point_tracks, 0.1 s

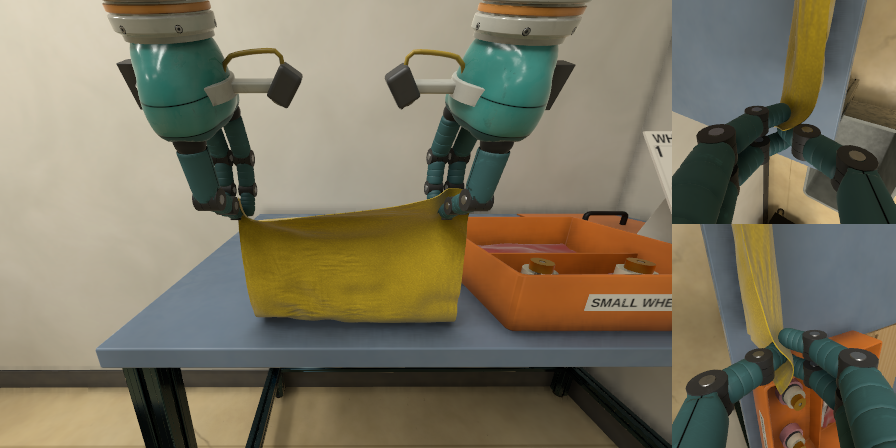R 121 -21 270, 0 71 70, 0 -70 71, 0, tips 0 -5 144, 12 4 146, -12 4 146. L -109 -20 268, 0 71 70, 1 70 -71, 0, tips 0 4 145, 12 -3 148, -12 -1 146. Base. Head 0 16. Camera 226, 0 -96 -28
0: (497.1, 80.5, 0.186)
1: (449.7, 209.8, 0.263)
2: (443.8, 197.9, 0.277)
3: (0.000, -0.005, 0.144)
4: (0.012, 0.004, 0.146)
5: (-0.012, 0.004, 0.146)
10: (187.3, 79.6, 0.183)
11: (230.8, 210.3, 0.260)
12: (236.1, 198.3, 0.275)
13: (0.000, 0.004, 0.145)
14: (0.012, -0.003, 0.148)
15: (-0.012, -0.001, 0.146)
base: (0.000, 0.000, 0.000)
head: (0.001, 0.281)

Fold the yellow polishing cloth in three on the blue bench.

0: (502.3, 89.4, 0.179)
1: (452.6, 219.4, 0.256)
2: (446.4, 206.7, 0.271)
3: (0.000, 0.009, 0.137)
4: (0.012, -0.007, 0.141)
5: (-0.012, -0.007, 0.141)
10: (182.3, 88.6, 0.177)
11: (228.1, 220.0, 0.254)
12: (233.7, 207.1, 0.268)
13: (0.000, -0.013, 0.135)
14: (0.012, 0.014, 0.139)
15: (-0.012, 0.012, 0.140)
